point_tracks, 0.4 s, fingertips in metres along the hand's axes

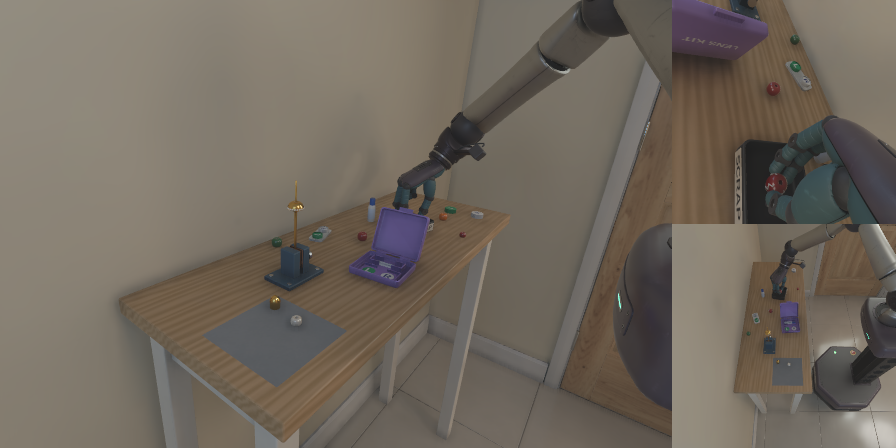R 182 -18 891, -5 93 35, -98 3 -20, 13, tips 15 31 124, 24 61 126, 7 59 125, -10 43 56, -22 42 51. Base. Camera 322, 5 -93 -35
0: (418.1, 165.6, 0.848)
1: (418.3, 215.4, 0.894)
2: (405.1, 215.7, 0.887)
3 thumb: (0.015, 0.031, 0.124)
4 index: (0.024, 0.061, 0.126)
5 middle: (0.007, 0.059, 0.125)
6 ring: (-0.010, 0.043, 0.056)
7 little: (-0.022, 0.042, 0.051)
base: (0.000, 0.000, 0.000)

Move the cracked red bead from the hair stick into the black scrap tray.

0: (417.5, 170.8, 0.852)
1: (415.1, 220.1, 0.897)
2: (407.2, 220.3, 0.893)
3 thumb: (0.016, 0.043, 0.121)
4 index: (0.023, 0.054, 0.124)
5 middle: (0.006, 0.054, 0.123)
